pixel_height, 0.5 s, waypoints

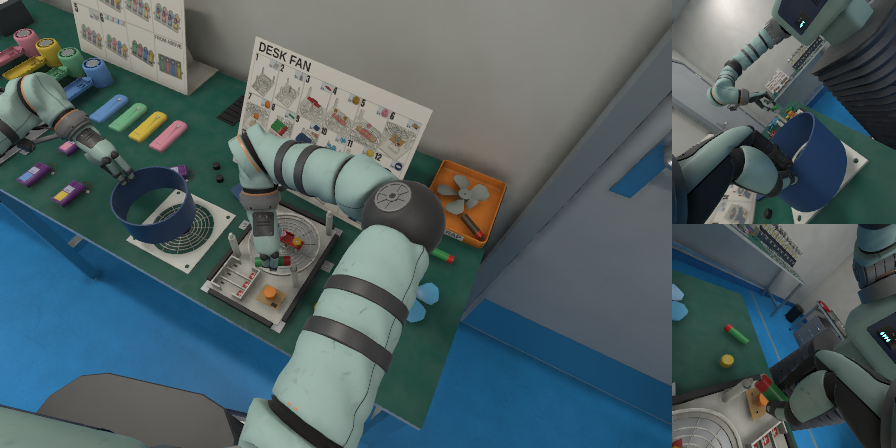R -86 619 322, 1 100 0, 5 0 -100, 5, tips 13 27 104, 13 52 105, 6 37 53. L -412 626 504, 25 96 -13, -85 29 45, 0, tips 12 -33 104, 18 -41 105, 4 -43 105. Base. Camera 738, 4 84 55, 100 -4 0

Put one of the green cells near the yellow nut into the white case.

R235268062500558501495t502517494i503483494m500500500 L123179113500500500500t508463476i496534473m500519486 B500500500
